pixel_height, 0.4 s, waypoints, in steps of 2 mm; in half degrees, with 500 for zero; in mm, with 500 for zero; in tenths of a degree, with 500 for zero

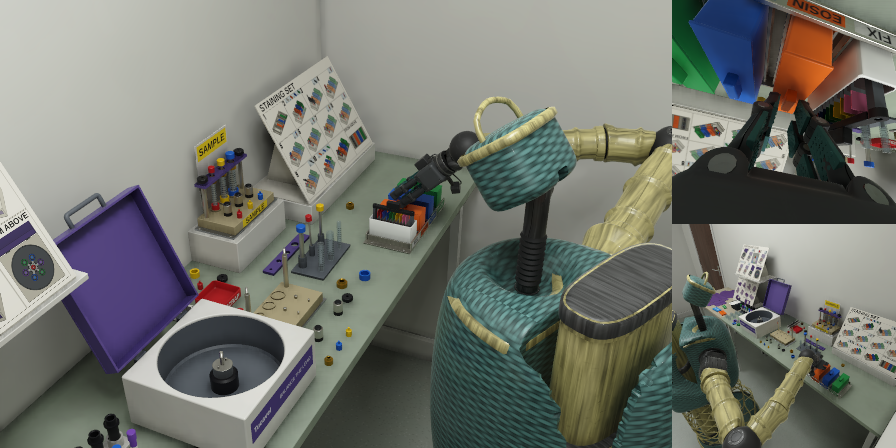R 155 1019 1833, -65 71 28, -42 -3 -91, 22. Base. Camera 1922, -1 52 86, 100 2 0

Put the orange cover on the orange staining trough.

R402193453500500500499 B500500500
